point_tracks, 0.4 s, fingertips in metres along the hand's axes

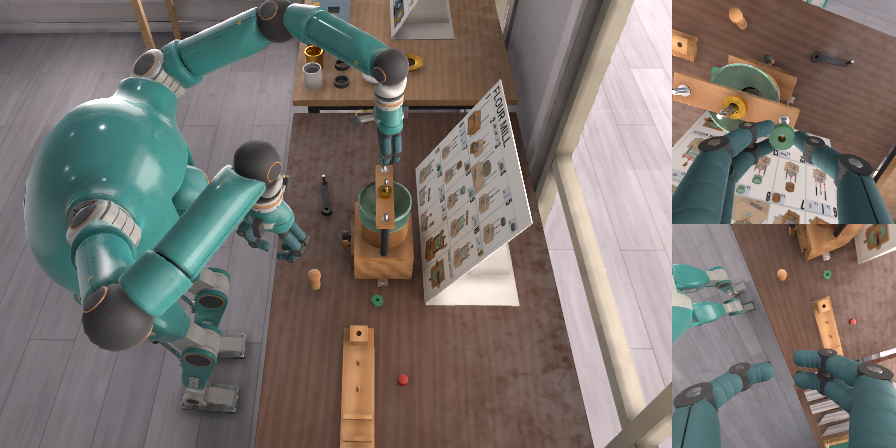R -112 51 1079, 3 61 79, 94 24 -23, 19, tips 0 -19 129, 12 17 131, -12 17 130. L 113 -160 1322, 3 62 78, -22 -76 61, 18, tips 0 18 145, 12 -18 146, -12 -17 147. Base. Camera 1221, -3 -62 -79
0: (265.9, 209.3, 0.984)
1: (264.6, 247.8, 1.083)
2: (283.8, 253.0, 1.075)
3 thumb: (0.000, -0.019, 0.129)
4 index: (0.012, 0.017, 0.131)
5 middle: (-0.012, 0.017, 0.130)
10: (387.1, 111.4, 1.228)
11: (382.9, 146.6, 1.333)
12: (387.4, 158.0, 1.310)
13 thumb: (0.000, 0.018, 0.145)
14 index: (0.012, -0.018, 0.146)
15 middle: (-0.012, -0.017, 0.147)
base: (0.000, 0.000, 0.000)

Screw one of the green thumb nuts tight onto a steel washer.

0: (266.0, 209.3, 0.984)
1: (264.7, 247.8, 1.083)
2: (283.9, 253.0, 1.075)
10: (386.2, 118.3, 1.246)
11: (382.3, 154.9, 1.347)
12: (385.1, 161.8, 1.333)
13 thumb: (0.000, 0.000, 0.138)
14 index: (0.012, -0.001, 0.140)
15 middle: (-0.012, -0.003, 0.142)
